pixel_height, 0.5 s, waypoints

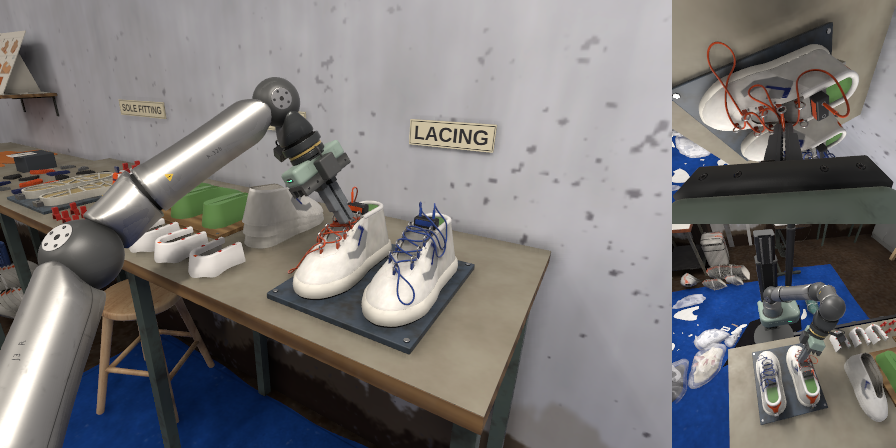R 13 245 679, 50 87 -1, 65 -36 66, 3. Base. Camera 374, 0 36 93, 100 0 0

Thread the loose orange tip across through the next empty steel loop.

R340213127505483506497 B500500500
